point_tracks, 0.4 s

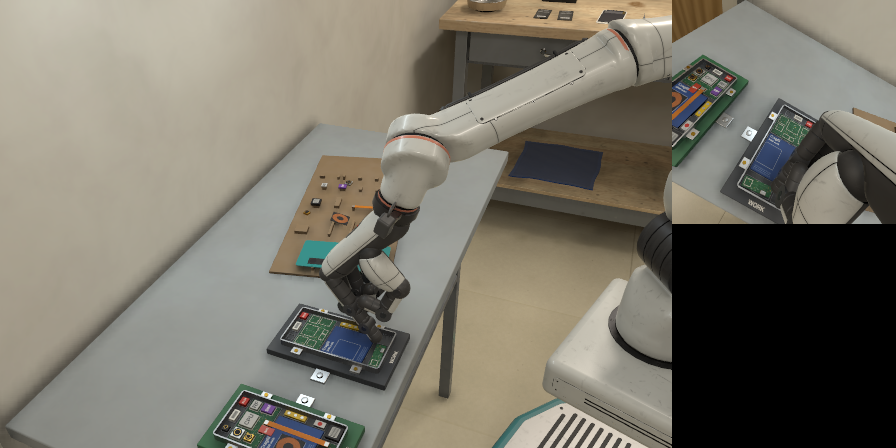R 59 162 933, 29 91 29, -84 10 54, 0, tips 30 62 114, 25 67 177, 9 62 106, -14 57 94, -31 55 85. Base. Camera 706, -5 -82 -57
0: (351.8, 259.0, 0.898)
1: (379.9, 329.7, 0.928)
2: (368.4, 329.8, 0.938)
3: (0.030, 0.062, 0.114)
4: (0.025, 0.067, 0.177)
5: (0.009, 0.062, 0.106)
6: (-0.014, 0.057, 0.094)
7: (-0.031, 0.055, 0.085)
base: (0.000, 0.000, 0.000)

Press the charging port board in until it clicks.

0: (354.7, 260.5, 0.897)
1: (382.7, 331.3, 0.926)
2: (371.2, 331.3, 0.937)
3: (0.030, 0.063, 0.114)
